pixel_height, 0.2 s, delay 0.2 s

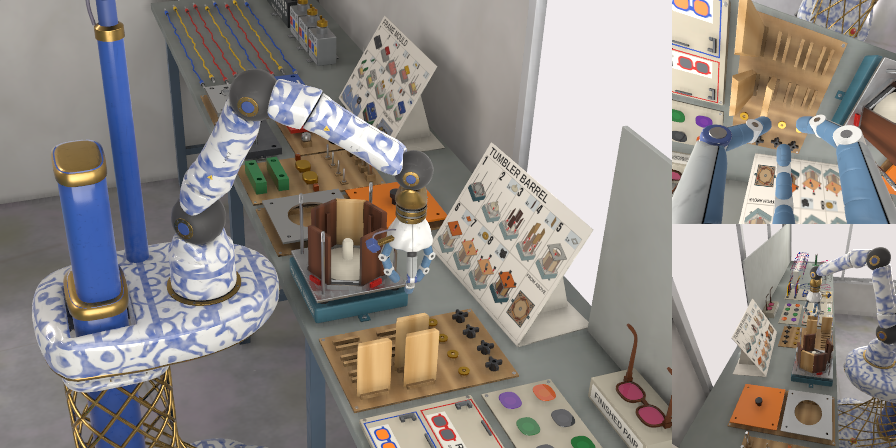R 145 1147 1628, 0 100 1, -6 -1 100, 34, tips 0 -25 147, 21 12 147, -21 12 146. Base. Camera 1349, 0 53 85, 100 0 0

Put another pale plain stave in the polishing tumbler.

R411303159499471499499t500500500i500500500m500500500 B500500500
